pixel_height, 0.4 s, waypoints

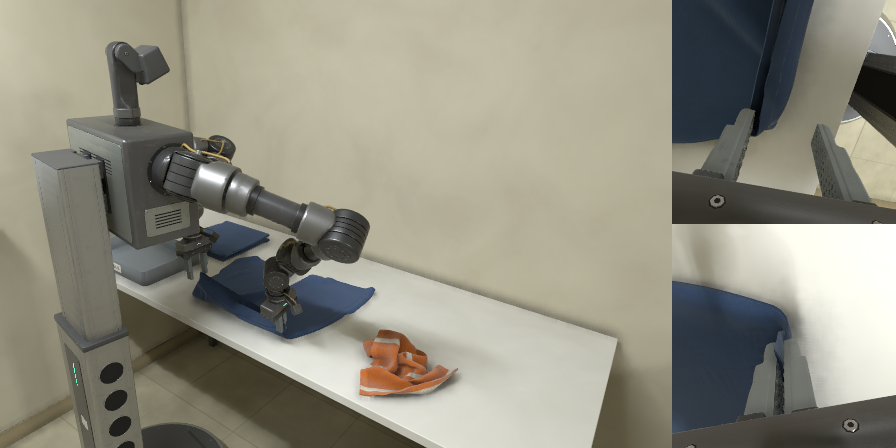R -135 810 1230, 3 97 23, -55 21 -81, 3. L -430 738 1423, 6 100 -4, -56 0 -83, 49. Base. Camera 850, 1 36 93, 100 -4 0

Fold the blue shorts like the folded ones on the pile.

R280326040500500500497 L192275106498500504478 B500500500
